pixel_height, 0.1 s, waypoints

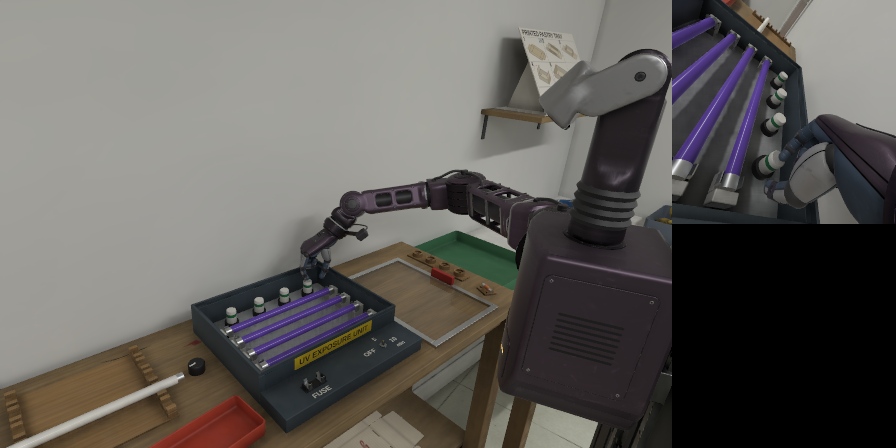R -32 526 953, -2 100 0, -93 -2 -36, 15, tips 12 20 104, 13 58 104, 5 36 62, -9 34 55, -18 34 50. Base. Camera 591, 2 38 93, 100 -4 0

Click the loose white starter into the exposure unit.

R314282042500500497501t500500500i500501501m500500500r500500500l500499500 B500500500
